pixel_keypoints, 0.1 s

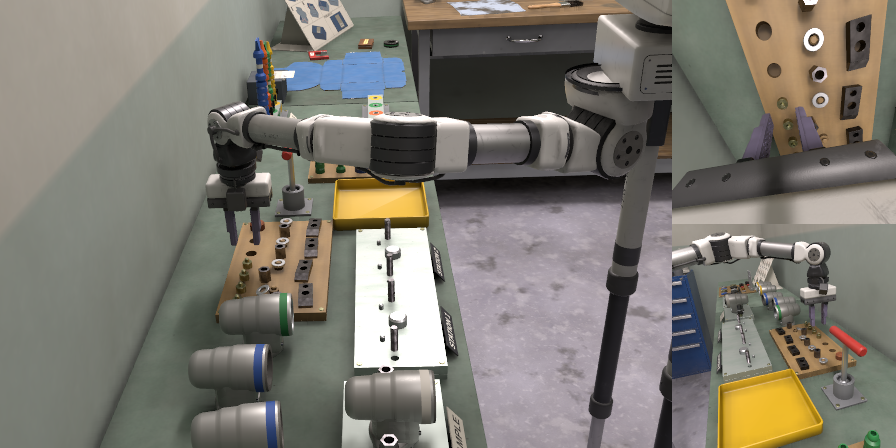R -168 25 1400, 5 88 47, 100 -3 -6, 31. Base. Camera 746, -5 -88 -46

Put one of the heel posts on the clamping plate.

R402439503395526503423525504 B500500500
